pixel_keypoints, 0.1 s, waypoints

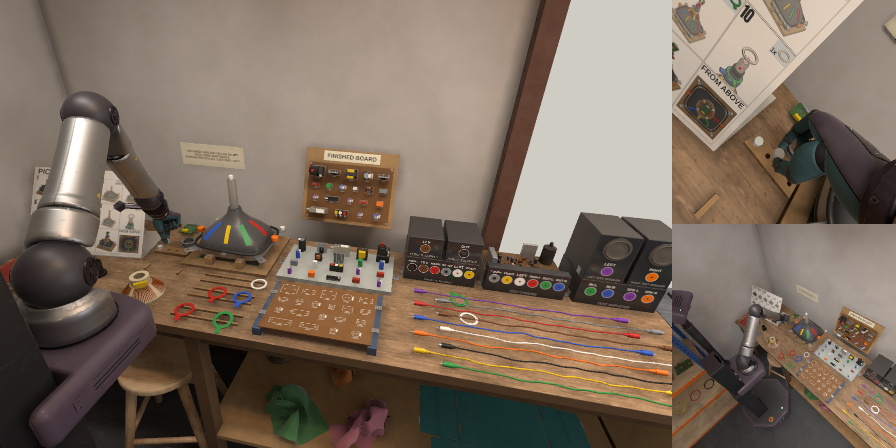R -602 51 1257, -3 89 46, -16 -46 87, 5, tips 15 32 124, 16 60 125, 6 44 67, -10 40 60, -21 40 54. Base. Camera 708, 3 -89 -46

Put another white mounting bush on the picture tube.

R327467485333515489334512481t501508497i501491497m500500498r500501498l500501498 B500500500
